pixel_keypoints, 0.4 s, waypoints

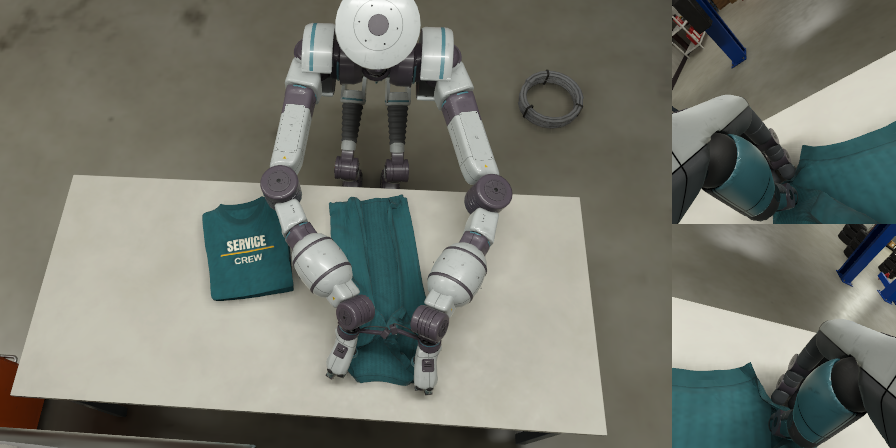R 25 430 1800, 6 38 92, -52 80 -29, 9, tips 21 41 154, 30 69 155, 6 72 155. L 252 461 1779, 4 36 93, -7 -93 36, 6, tips 21 -44 154, 30 -71 155, 6 -70 155. Base. Camera 2638, -3 -42 -91

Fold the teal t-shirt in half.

R505699502510704501506712503t500502499i500493499m500492500 L586718502581721501583730503t501499500i500507499m500508500
